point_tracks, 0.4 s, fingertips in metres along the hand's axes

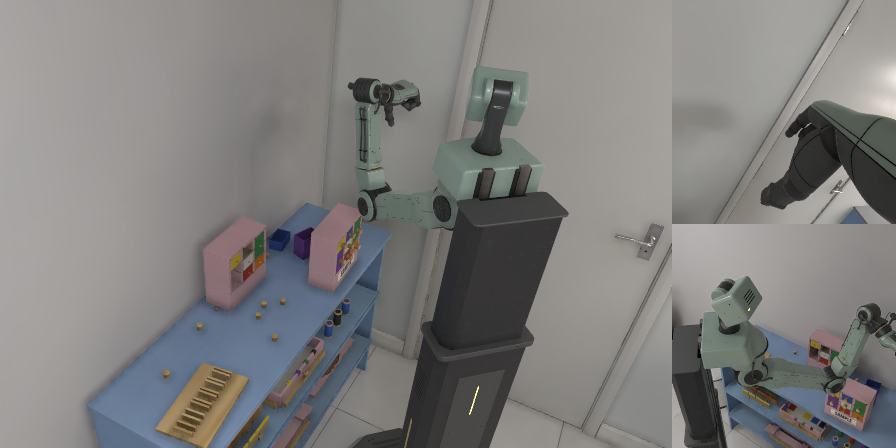R 222 -373 1992, 24 48 85, 72 -67 18, 66, tips 19 -2 148, 19 113 150, 8 52 89, -13 49 80. Base. Camera 1375, 8 -82 -57
0: (397.1, 85.1, 1.891)
1: (393.5, 117.9, 1.984)
2: (411.7, 101.2, 2.000)
3 thumb: (0.019, -0.002, 0.148)
4 index: (0.019, 0.113, 0.150)
5 middle: (0.008, 0.052, 0.089)
6 ring: (-0.013, 0.049, 0.080)
base: (0.000, 0.000, 0.000)

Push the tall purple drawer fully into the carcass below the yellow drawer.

0: (397.4, 85.1, 1.891)
1: (393.8, 117.9, 1.985)
2: (412.0, 101.3, 2.000)
base: (0.010, 0.001, 0.144)
